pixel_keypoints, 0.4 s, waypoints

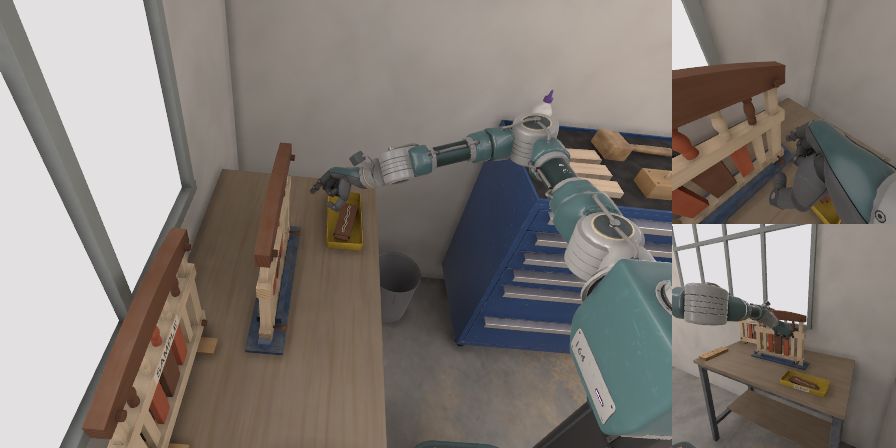R -33 -56 1094, -57 75 34, -47 -64 61, 35, tips 16 23 107, 15 102 125, 6 44 74, -10 40 66, -22 39 60. Base. Camera 951, 9 -71 -70

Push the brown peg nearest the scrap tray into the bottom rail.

R519438564489489556487474557t500497500i500498501m500499500r500500501l501500500 B500500500
